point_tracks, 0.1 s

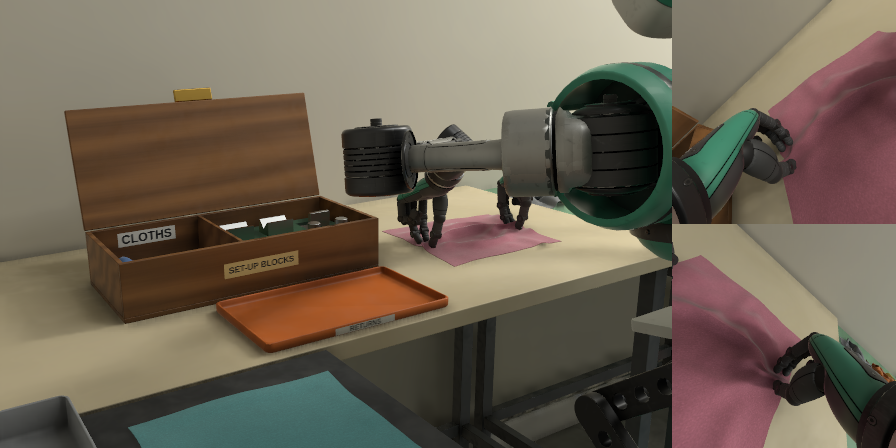R 363 -5 1546, 2 96 28, -50 -24 84, 10, tips 14 31 124, 24 53 125, 6 58 125, -10 40 66, -21 39 59. L 173 27 1442, 0 96 29, 50 25 -83, 18, tips 14 -26 124, 24 -60 125, 6 -58 125, -10 -40 66, -22 -39 60. Base. Camera 434, -1 -96 -27
0: (515.0, 163.0, 1.512)
1: (517.1, 222.1, 1.533)
2: (507.0, 218.7, 1.558)
3: (0.014, 0.031, 0.124)
4: (0.024, 0.053, 0.125)
5: (0.006, 0.058, 0.125)
6: (-0.010, 0.040, 0.066)
7: (-0.021, 0.039, 0.059)
10: (427.2, 175.7, 1.408)
11: (431.4, 239.5, 1.426)
12: (419.4, 234.3, 1.458)
13: (0.014, -0.026, 0.124)
14: (0.024, -0.060, 0.125)
15: (0.006, -0.058, 0.125)
16: (-0.010, -0.040, 0.066)
17: (-0.022, -0.039, 0.060)
base: (0.000, 0.000, 0.000)

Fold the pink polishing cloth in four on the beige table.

0: (514.6, 165.3, 1.514)
1: (515.5, 223.8, 1.539)
2: (508.1, 221.3, 1.557)
3: (0.015, 0.035, 0.124)
4: (0.024, 0.048, 0.125)
5: (0.006, 0.053, 0.125)
6: (-0.010, 0.041, 0.066)
10: (426.2, 178.4, 1.410)
11: (428.7, 241.4, 1.433)
12: (419.8, 237.5, 1.457)
13: (0.015, -0.031, 0.124)
14: (0.023, -0.056, 0.125)
15: (0.006, -0.053, 0.125)
16: (-0.010, -0.041, 0.066)
17: (-0.021, -0.039, 0.059)
